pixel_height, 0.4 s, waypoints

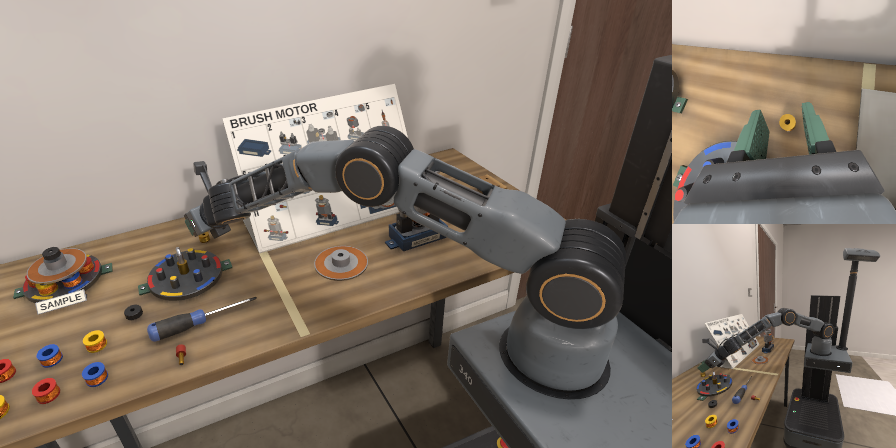R -337 577 901, -55 59 59, 73 0 68, 43. Base. Camera 634, -3 56 83, 100 6 0

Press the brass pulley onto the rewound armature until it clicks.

R201229027501501501500 B500500500
